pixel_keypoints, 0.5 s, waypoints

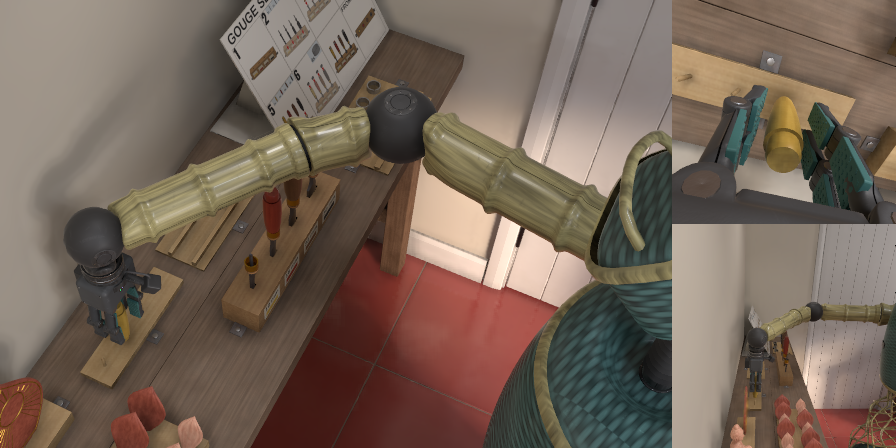R -353 153 1623, -3 58 81, -43 73 -53, 44. Base. Camera 1497, 3 -58 -81

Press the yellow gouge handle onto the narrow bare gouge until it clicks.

R272580501288630494279648507 B500500500
